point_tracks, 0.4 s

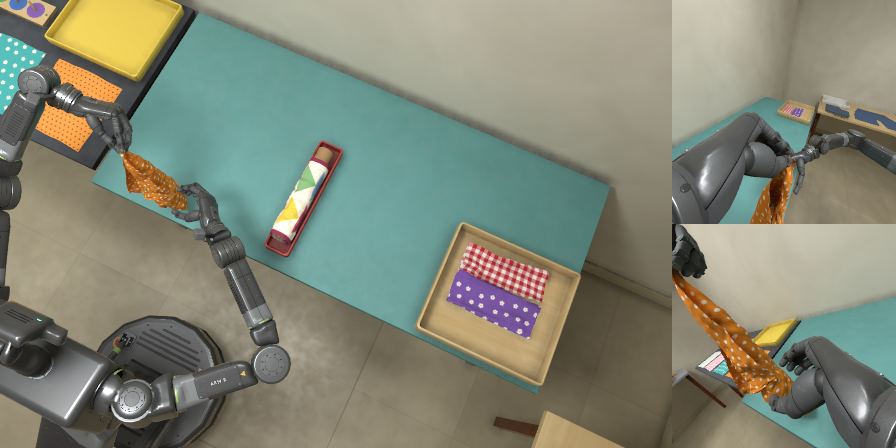R -430 -63 1496, -89 -17 43, 26 -95 16, 46, tips 14 16 124, 21 77 126, 4 77 125, -12 77 122, -28 79 110. L -507 -180 1286, 32 85 41, -95 30 12, 0, tips 13 -41 124, 21 -49 125, 3 -49 127, -13 -47 122, -28 -49 109. Base. Camera 1626, 1 -28 -96
0: (212.9, 206.8, 1.445)
1: (174.6, 211.5, 1.491)
2: (181.9, 188.8, 1.501)
3: (0.014, 0.016, 0.124)
4: (0.021, 0.077, 0.126)
5: (0.004, 0.077, 0.125)
6: (-0.012, 0.077, 0.122)
7: (-0.028, 0.079, 0.110)
10: (94.3, 98.6, 1.236)
11: (116.3, 148.0, 1.287)
12: (123.9, 145.3, 1.285)
13: (0.013, -0.041, 0.124)
14: (0.021, -0.049, 0.125)
15: (0.003, -0.049, 0.127)
16: (-0.013, -0.047, 0.122)
17: (-0.028, -0.049, 0.109)
base: (0.000, 0.000, 0.000)

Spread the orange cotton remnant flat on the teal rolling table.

0: (204.1, 207.3, 1.445)
1: (166.2, 212.0, 1.491)
2: (173.4, 189.3, 1.501)
3: (0.015, 0.016, 0.124)
5: (0.004, 0.078, 0.125)
10: (94.3, 98.6, 1.237)
11: (116.3, 148.0, 1.287)
12: (124.0, 145.3, 1.285)
13: (0.016, -0.055, 0.120)
14: (0.020, -0.041, 0.122)
15: (0.004, -0.043, 0.124)
